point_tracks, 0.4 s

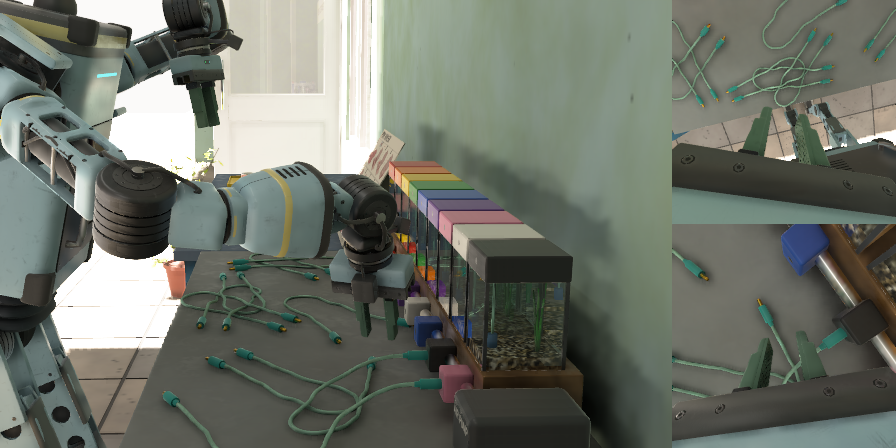R 64 154 1284, 12 86 49, 93 7 -36, 30. L -243 -197 1652, 19 98 10, -39 17 -90, 30. Base. Camera 1294, 1 -98 -19
0: (369.8, 259.1, 1.224)
1: (362.0, 325.5, 1.292)
2: (394.2, 329.5, 1.275)
10: (194.0, 56.7, 1.640)
11: (200.0, 120.5, 1.630)
12: (213.9, 118.7, 1.675)
base: (0.000, 0.000, 0.000)

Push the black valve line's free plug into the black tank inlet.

0: (370.7, 263.6, 1.270)
1: (352.3, 328.7, 1.332)
2: (385.0, 328.9, 1.332)
10: (194.1, 56.6, 1.640)
11: (200.1, 120.4, 1.630)
12: (214.0, 118.6, 1.675)
